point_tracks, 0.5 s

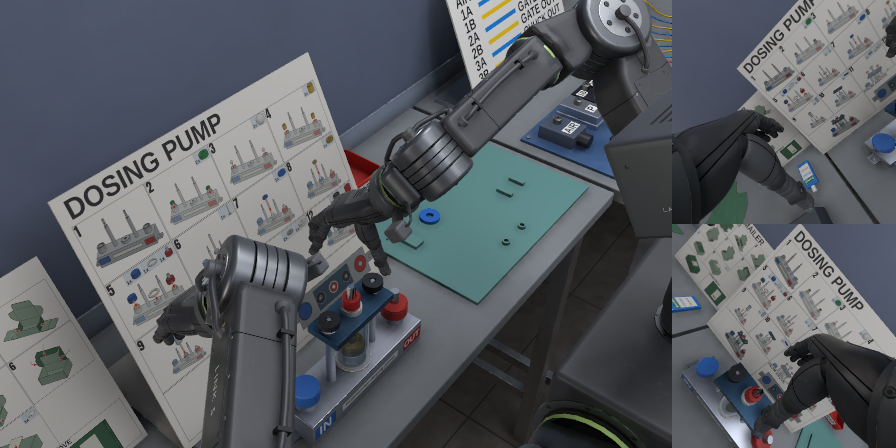R 17 43 981, 2 75 66, -90 -28 34, 81, tips 13 -10 103, 18 89 104, 3 90 105, -11 90 102, -24 88 86. L -128 134 811, 2 75 66, 76 42 -50, 81, tips 13 10 103, 18 -89 104, 3 -90 105, -11 -90 102, -24 -88 86. Base. Camera 934, -2 -75 -66
0: (347.7, 183.6, 0.901)
1: (384.2, 267.9, 0.964)
2: (313.8, 245.3, 0.998)
3: (0.013, -0.010, 0.103)
4: (0.018, 0.089, 0.104)
5: (0.003, 0.090, 0.105)
6: (-0.011, 0.090, 0.102)
7: (-0.024, 0.088, 0.086)
10: (199.4, 268.6, 0.732)
11: (248.4, 372.3, 0.786)
12: (184.1, 325.5, 0.836)
13: (0.013, 0.010, 0.103)
14: (0.018, -0.089, 0.104)
15: (0.003, -0.090, 0.105)
16: (-0.011, -0.090, 0.102)
17: (-0.024, -0.088, 0.086)
base: (0.000, 0.000, 0.000)

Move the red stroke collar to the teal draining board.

0: (348.9, 182.3, 0.904)
1: (385.1, 266.7, 0.965)
2: (314.8, 244.2, 1.000)
4: (0.019, 0.089, 0.104)
6: (-0.011, 0.067, 0.100)
7: (-0.023, 0.077, 0.089)
10: (201.1, 266.2, 0.733)
11: (249.7, 370.1, 0.787)
12: (185.5, 323.6, 0.837)
